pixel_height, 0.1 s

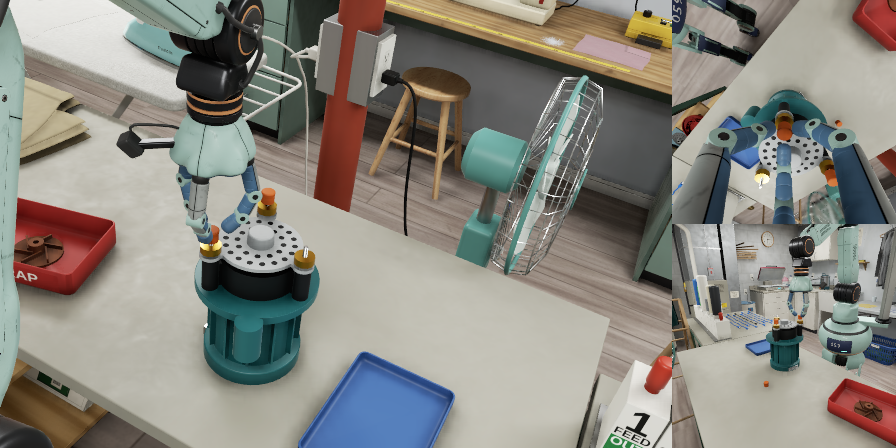R -88 490 663, 0 100 1, 21 -1 98, 23, tips 0 -19 146, 17 10 146, -17 10 146. Base. Camera 733, 8 58 81, 99 -13 0

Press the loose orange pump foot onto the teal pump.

R210216252500500500501t500500500i500500500m500500500 B500500500
